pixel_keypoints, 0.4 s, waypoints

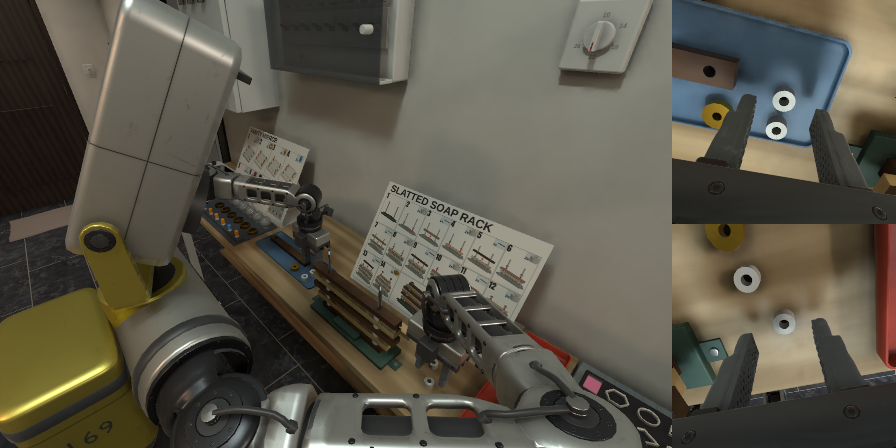R 191 293 660, 2 85 53, 66 39 -65, 44. L -68 112 959, 2 85 52, 66 38 -64, 44. Base. Camera 1425, -1 -85 -52

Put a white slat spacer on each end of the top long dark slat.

R601673526579714523605747524 L475517518483576517470561516 B499500500
